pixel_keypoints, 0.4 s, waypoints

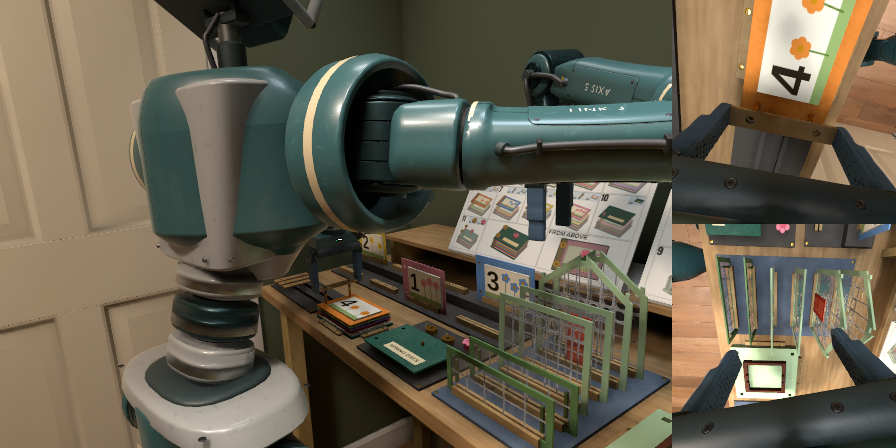R 311 1 628, 8 98 20, 70 -20 68, 94. L 3 136 1018, 7 98 21, -85 17 -49, 104. Base. Camera 409, -7 -98 -20

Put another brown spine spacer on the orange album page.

R714374500 L496514502480596505519580498 B500500500
